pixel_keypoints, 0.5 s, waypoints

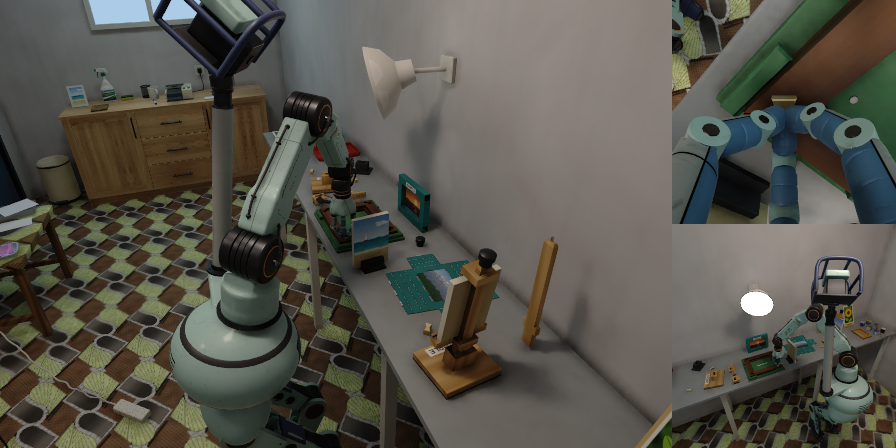R 28 33 1562, 5 87 50, 84 -30 45, 0, tips 0 -6 145, 5 3 145, -5 3 145. Base. Camera 1655, -4 -87 -49

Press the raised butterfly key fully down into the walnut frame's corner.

R506459490505506490511502492t500505495i490494491m510494491
